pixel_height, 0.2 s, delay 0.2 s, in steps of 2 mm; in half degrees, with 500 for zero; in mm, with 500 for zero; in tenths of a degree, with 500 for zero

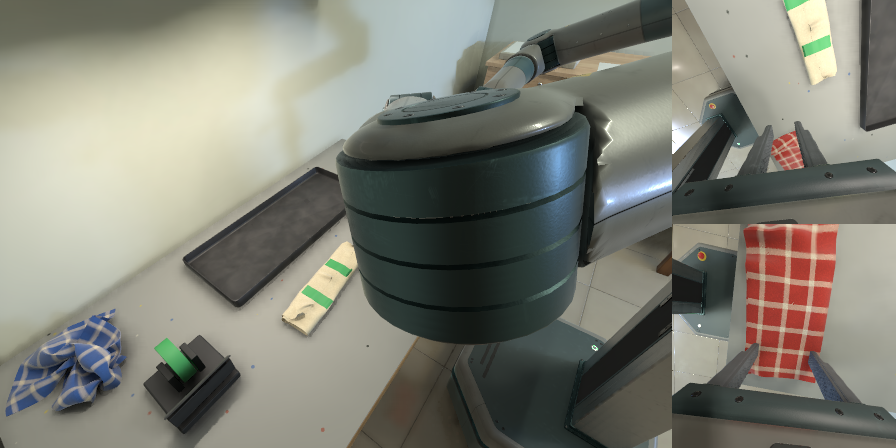R 346 583 761, 1 100 0, -82 0 57, 92. L 137 456 495, 16 97 21, -67 -5 74, 40. Base. Camera 1378, -3 67 74, 100 5 0

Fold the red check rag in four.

R465188396500500500499 L412222461 B500500500
